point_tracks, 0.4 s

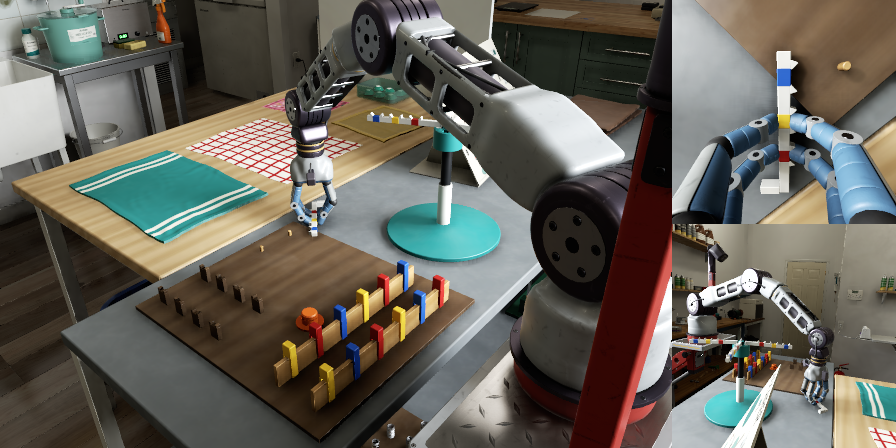R -49 -19 1311, 4 89 46, -100 6 -3, 6, tips 19 -10 146, 18 12 145, -18 11 145, -18 -11 145. Base. Camera 1499, -4 -87 -49
0: (310.4, 164.9, 1.256)
1: (319.0, 214.4, 1.311)
2: (307.6, 215.1, 1.310)
3: (0.019, -0.010, 0.146)
4: (0.018, 0.012, 0.145)
5: (-0.018, 0.011, 0.145)
6: (-0.018, -0.011, 0.145)
base: (0.000, 0.000, 0.000)

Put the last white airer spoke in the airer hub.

0: (309.8, 145.0, 1.218)
1: (317.1, 193.9, 1.286)
2: (308.1, 194.4, 1.285)
3: (0.019, 0.009, 0.135)
4: (0.018, -0.017, 0.129)
5: (-0.018, -0.017, 0.130)
6: (-0.018, 0.016, 0.130)
